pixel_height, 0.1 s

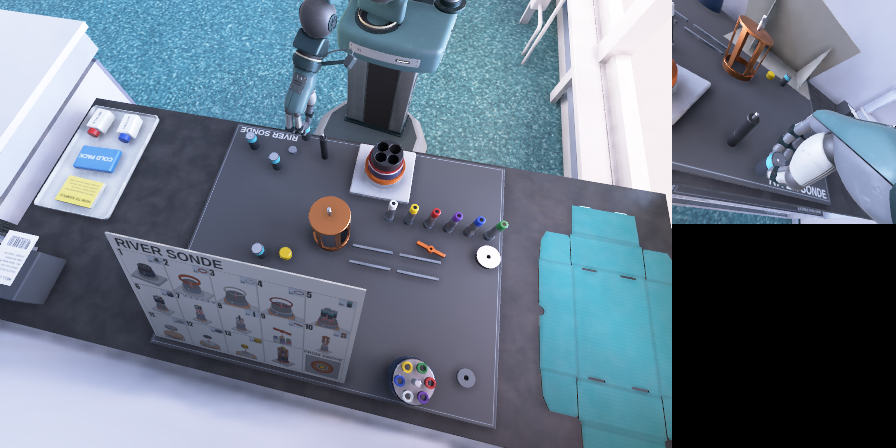R -97 652 523, 0 100 0, -54 0 -84, 19, tips 15 29 125, 24 63 126, 7 63 125. Base. Camera 732, -2 93 36, 100 2 0

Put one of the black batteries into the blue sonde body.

R307116115501496500485t502514496i499492498m500494498 B500500500
